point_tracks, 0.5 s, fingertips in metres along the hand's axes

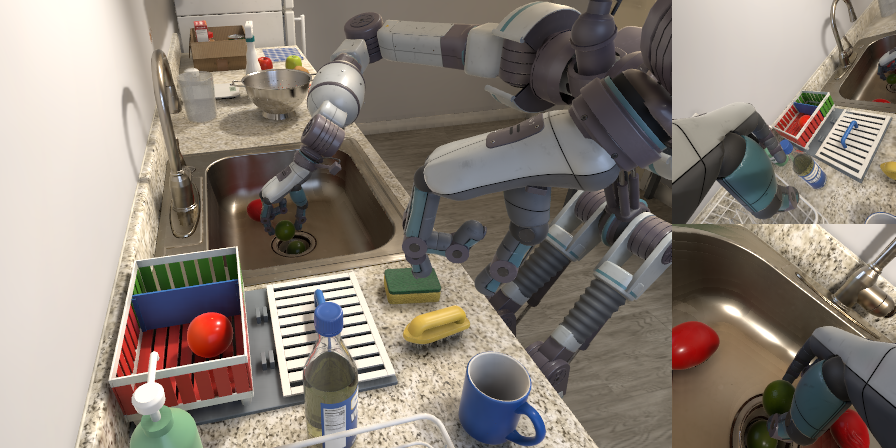R -133 6 1186, 1 83 56, -95 18 -25, 29, tips 22 23 153, 22 91 155, 9 54 80. L 111 42 430, -7 82 57, 95 22 -21, 23, tips 21 -28 153, 22 -88 155, 9 -55 93. Base. Camera 1496, -1 -83 -55
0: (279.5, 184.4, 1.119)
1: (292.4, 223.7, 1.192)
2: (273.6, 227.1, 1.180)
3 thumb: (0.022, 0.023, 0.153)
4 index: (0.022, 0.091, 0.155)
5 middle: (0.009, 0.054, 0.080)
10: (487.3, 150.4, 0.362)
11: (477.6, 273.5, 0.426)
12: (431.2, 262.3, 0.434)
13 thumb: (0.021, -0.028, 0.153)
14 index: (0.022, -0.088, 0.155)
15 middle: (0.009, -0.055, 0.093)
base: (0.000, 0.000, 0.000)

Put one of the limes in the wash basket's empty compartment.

0: (262.4, 170.2, 1.006)
1: (272.7, 215.1, 1.078)
2: (258.2, 217.4, 1.069)
3 thumb: (0.022, 0.033, 0.152)
4 index: (0.023, 0.081, 0.154)
5 middle: (0.009, 0.055, 0.079)
10: (487.0, 150.8, 0.362)
11: (477.4, 273.9, 0.426)
12: (430.9, 262.6, 0.434)
15 middle: (0.009, -0.055, 0.092)
